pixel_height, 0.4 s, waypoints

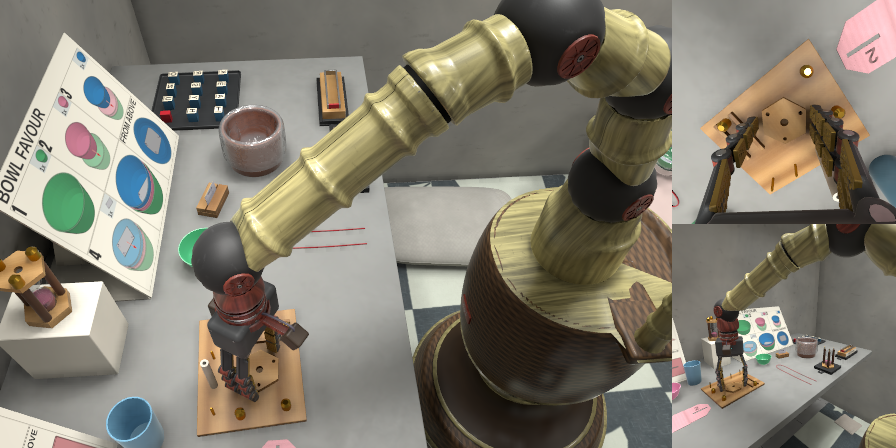R -121 770 357, 0 100 0, -45 0 -89, 70. Camera 801, 0 77 64, 100 0 0

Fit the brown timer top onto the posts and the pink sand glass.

R258364029500500500460
